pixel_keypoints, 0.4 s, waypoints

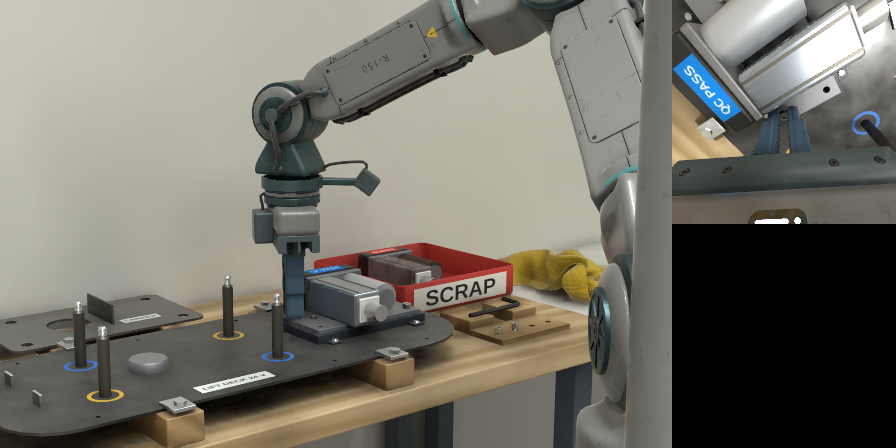R -49 94 1269, 0 98 19, 17 18 -97, 9. Camera 1192, 0 -98 -19

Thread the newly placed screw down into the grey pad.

R456466499440615496473621503
